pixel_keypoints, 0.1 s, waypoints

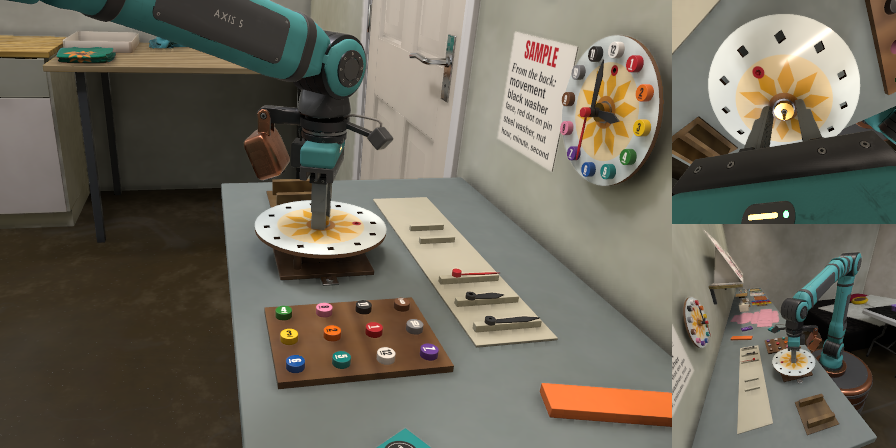R -22 -13 886, -5 91 41, -15 40 -91, 33. Base. Camera 414, 5 -91 -41

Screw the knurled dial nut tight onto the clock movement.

R487370500482474502487497497 B500500500
